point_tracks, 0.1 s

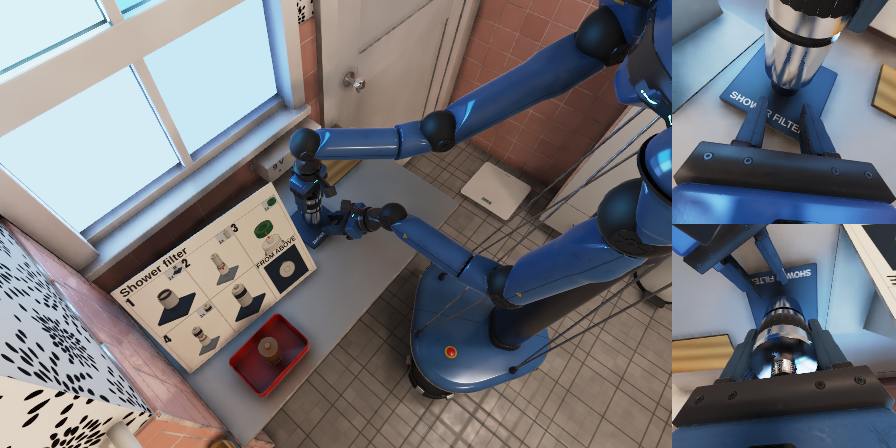R -71 -67 1096, 0 51 86, -63 67 -40, 59. L -18 -1 1169, -74 8 66, 35 -80 48, 40. Base. Camera 1034, 0 -52 -86
0: (307.1, 172.0, 0.993)
1: (318.8, 190.0, 1.112)
2: (300.1, 208.3, 1.080)
10: (360.7, 219.3, 1.090)
11: (332.4, 214.5, 1.184)
12: (325.1, 230.9, 1.155)
base: (0.000, 0.000, 0.000)

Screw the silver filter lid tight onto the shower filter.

0: (306.7, 172.2, 0.995)
1: (320.3, 194.9, 1.106)
2: (298.0, 203.4, 1.091)
10: (360.2, 220.5, 1.094)
11: (332.4, 215.9, 1.189)
12: (325.2, 232.3, 1.160)
